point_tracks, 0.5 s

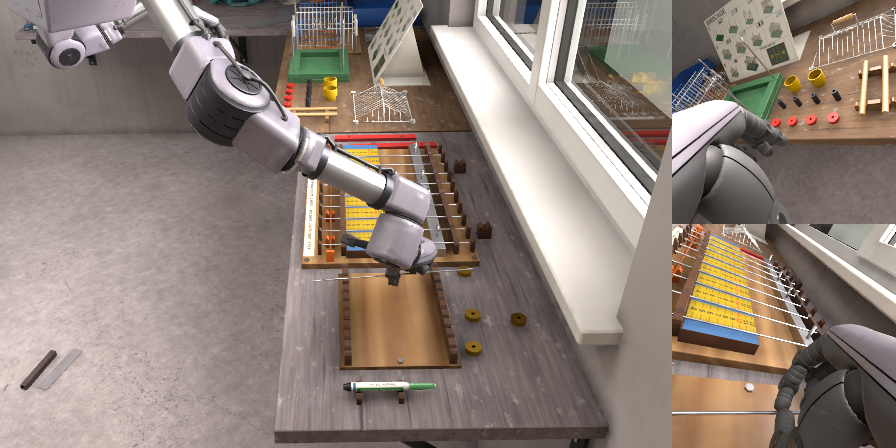R 115 97 1177, -5 70 71, 47 -61 64, 0, tips 15 40 109, 21 51 110, 5 44 74, -11 40 66, -27 37 59. L -366 -501 1837, 1 84 53, -76 35 -54, 96, tips 15 12 123, 26 -105 124, 5 -106 125, -16 -106 122, -40 -102 103. Base. Camera 743, -1 -85 -53
0: (405.3, 230.1, 1.092)
1: (394.6, 278.7, 1.170)
2: (399.0, 271.6, 1.183)
3: (0.015, 0.040, 0.109)
4: (0.021, 0.051, 0.110)
5: (0.005, 0.044, 0.074)
6: (-0.011, 0.040, 0.066)
7: (-0.027, 0.037, 0.059)
10: (203.5, 7.5, 1.773)
11: (190.8, 54.3, 1.806)
12: (225.7, 46.0, 1.869)
13: (0.015, 0.012, 0.123)
14: (0.026, -0.105, 0.124)
15: (0.005, -0.106, 0.125)
16: (-0.016, -0.106, 0.122)
17: (-0.040, -0.102, 0.103)
base: (0.000, 0.000, 0.000)

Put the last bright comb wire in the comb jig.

0: (411.8, 177.5, 1.134)
1: (397.7, 228.0, 1.211)
2: (402.2, 222.1, 1.224)
3: (0.016, 0.043, 0.107)
4: (0.021, 0.046, 0.107)
5: (0.005, 0.044, 0.069)
6: (-0.011, 0.041, 0.061)
7: (-0.027, 0.037, 0.056)
10: (203.6, 7.6, 1.773)
11: (190.9, 54.3, 1.806)
12: (225.8, 46.1, 1.868)
